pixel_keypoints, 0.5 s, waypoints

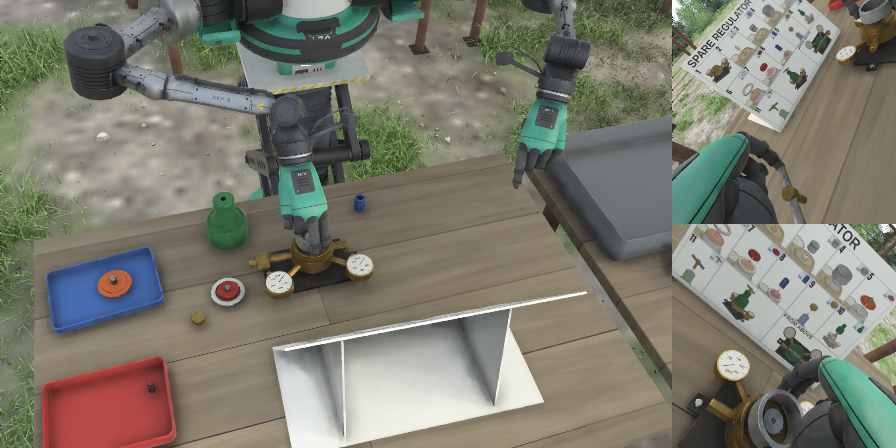R -42 14 1130, -4 64 77, 28 75 -60, 54, tips 15 12 124, 24 80 126, 6 80 125, -10 42 56, -22 42 51. L 349 -106 1206, -4 64 77, 32 -72 61, 43, tips 15 -8 125, 15 -85 125, 6 -45 63, -10 -43 56, -22 -42 51. Base. Camera 982, 4 -64 -76

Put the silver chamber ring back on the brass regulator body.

R477445507472494503481532511t501512499i499494499m500495499r501499501l501500500 L700343500683403497680428504t501487500i501513499m500500500r500500500l501501500 B500500500
